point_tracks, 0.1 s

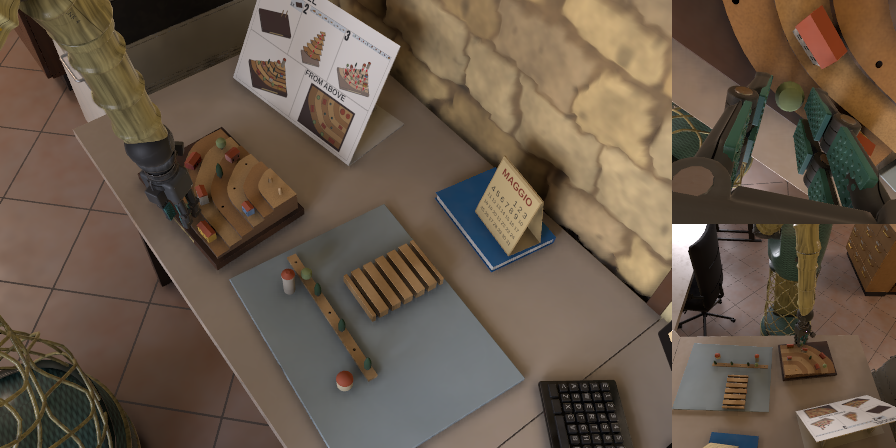R -323 -28 1448, 6 51 86, 87 39 -29, 32. Base. Camera 1217, 0 -59 -81
0: (165.4, 177.3, 1.345)
1: (171.3, 205.0, 1.455)
2: (191.2, 214.4, 1.440)
base: (0.000, 0.000, 0.000)

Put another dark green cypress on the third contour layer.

0: (164.4, 172.4, 1.333)
1: (170.4, 200.7, 1.443)
2: (190.5, 210.1, 1.428)
